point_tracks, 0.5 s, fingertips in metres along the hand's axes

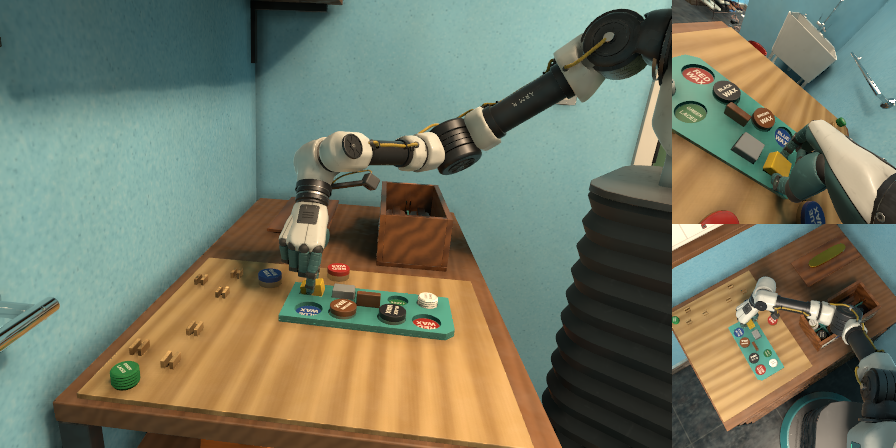R -42 103 801, -5 94 33, -13 32 -94, 13, tips 15 27 124, 15 65 125, 7 45 63, -10 43 56, -22 42 51. Base. Camera 395, 5 -95 -32
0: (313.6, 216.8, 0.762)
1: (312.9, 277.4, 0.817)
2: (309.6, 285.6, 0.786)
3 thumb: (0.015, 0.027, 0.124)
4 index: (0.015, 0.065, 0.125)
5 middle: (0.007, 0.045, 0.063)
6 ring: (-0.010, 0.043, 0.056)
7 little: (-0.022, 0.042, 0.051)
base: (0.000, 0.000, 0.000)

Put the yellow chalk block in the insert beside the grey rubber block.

0: (313.7, 217.7, 0.763)
1: (313.3, 277.4, 0.820)
2: (309.5, 287.1, 0.784)
3 thumb: (0.015, 0.023, 0.124)
4 index: (0.015, 0.068, 0.125)
6 ring: (-0.010, 0.044, 0.056)
base: (0.000, 0.000, 0.001)
